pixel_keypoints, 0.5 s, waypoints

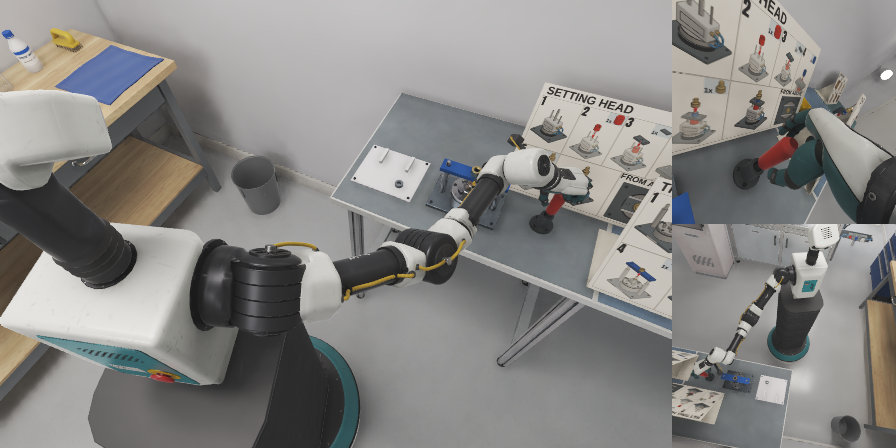R 562 -66 952, 31 51 81, 94 -31 -17, 55, tips 15 12 125, 24 82 126, 6 81 125, -10 40 65, -21 39 58. Base. Camera 928, -8 -55 -83

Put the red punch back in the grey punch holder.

R734405479704461484746441479t500487500i500512500m500513500r500500501l500500501 B500500500
